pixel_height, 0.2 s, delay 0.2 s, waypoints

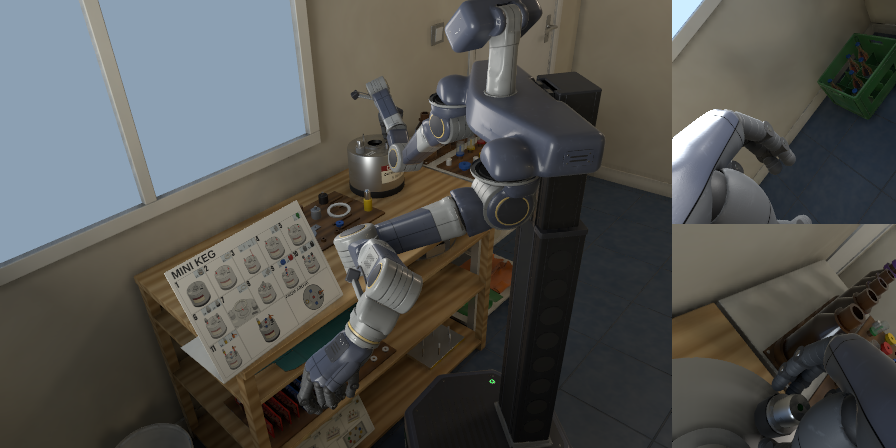R 130 786 1918, 0 100 -1, 44 1 90, 41, tips 14 19 124, 24 75 126, 6 75 126, -10 40 59, -22 41 53. L -66 721 622, 0 100 0, 93 0 37, 45, tips 15 -17 124, 24 -76 126, 7 -77 125, -10 -40 66, -21 -39 60. Base. Camera 979, -4 52 85, 100 8 0

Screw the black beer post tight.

R387132192500398501501t499499500i500500500m500501500r500500504l501497504 L332397257500501500501t500499500i500500500r500500499l500500500 B500500500
